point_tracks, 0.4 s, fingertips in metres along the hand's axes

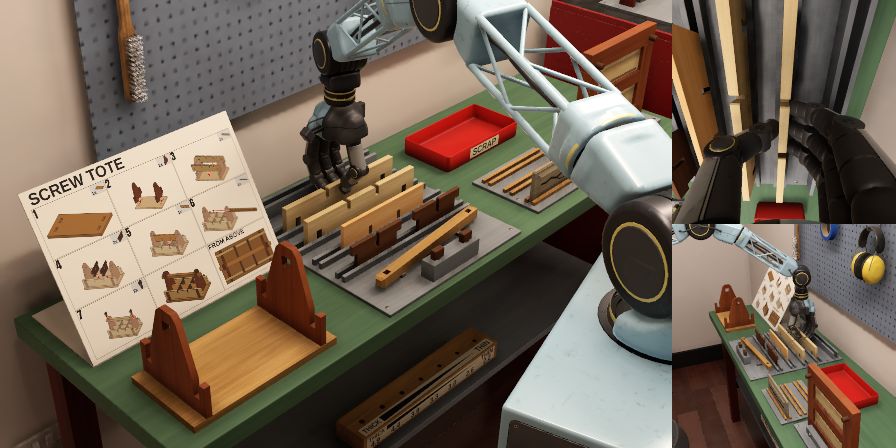R 6 -86 1990, 0 84 54, -71 -38 60, 6, tips 0 -16 175, 30 13 178, 0 13 178, -30 13 178. Camera 1043, 0 -84 -54
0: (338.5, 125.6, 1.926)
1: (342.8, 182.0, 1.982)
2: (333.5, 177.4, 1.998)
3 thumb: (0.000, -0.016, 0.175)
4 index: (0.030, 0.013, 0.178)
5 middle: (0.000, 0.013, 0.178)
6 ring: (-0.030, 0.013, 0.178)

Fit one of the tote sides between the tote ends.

0: (338.1, 95.3, 1.877)
1: (341.5, 153.5, 1.936)
2: (334.2, 150.0, 1.948)
3 thumb: (0.000, 0.008, 0.164)
4 index: (0.030, 0.000, 0.173)
5 middle: (0.000, 0.000, 0.173)
6 ring: (-0.030, 0.000, 0.173)
